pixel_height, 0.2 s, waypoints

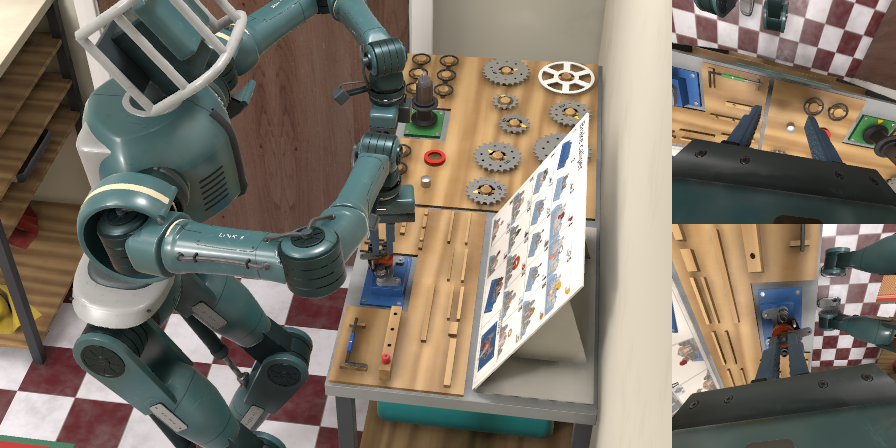R 14 1339 1424, 0 100 0, -100 0 0, 13. L 31 1315 1663, 0 100 -1, 18 1 98, 61. Base. Camera 1428, -3 67 74, 100 5 0

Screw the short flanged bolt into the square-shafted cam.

R382245089500445500500 L387149112
